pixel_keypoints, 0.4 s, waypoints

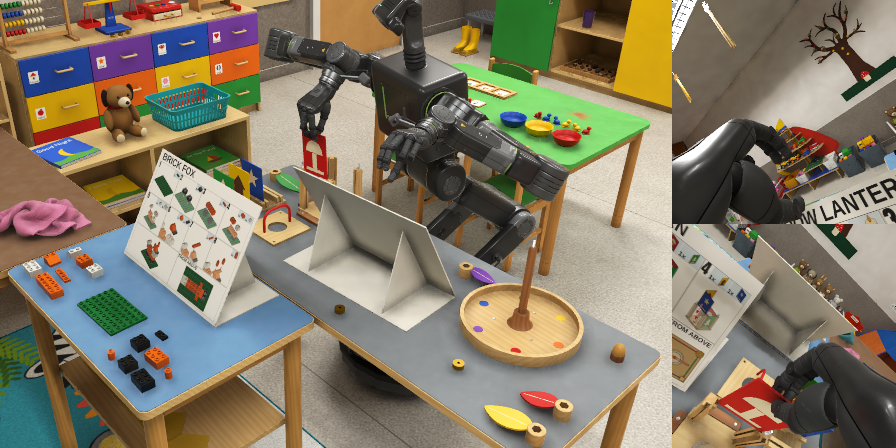R -57 -244 2019, -7 87 48, -71 30 -64, 0, tips 15 40 124, 24 53 125, 5 53 125, -10 43 56, -22 42 51. L 119 -121 1677, -42 87 -24, 34 39 86, 46, tips 15 -16 124, 24 -77 125, 6 -77 125, -10 -41 66, -22 -39 60. Base. Camera 1812, 2 -86 -51

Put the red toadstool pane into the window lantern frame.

R483309499482369500477371500t501511496i498494497m500494497r500500500l501499501 L572353500554428498547410502t500500500i500499500m500499500r500500500l500500500 B500500500
